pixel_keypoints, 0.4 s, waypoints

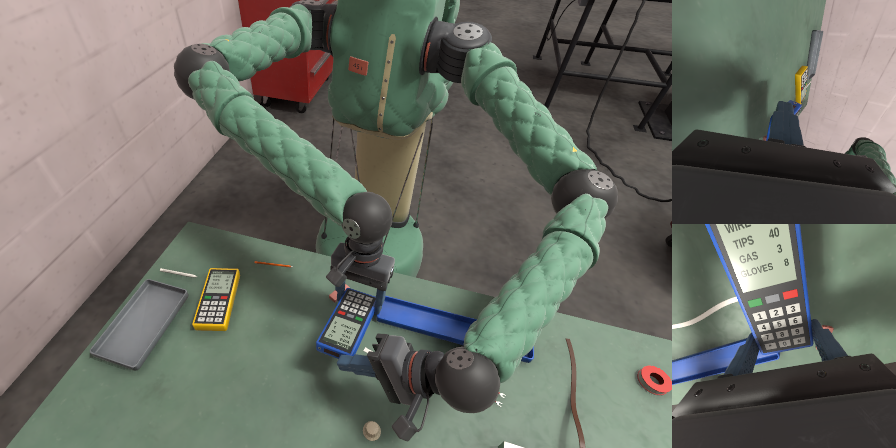R 47 155 793, -2 80 60, -92 -25 30, 69. L 18 241 681, -82 9 57, -38 -83 -41, 0. Camera 761, 0 -69 -72

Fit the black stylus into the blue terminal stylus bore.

R520550498534625501499604499 L577740455505706448518741474
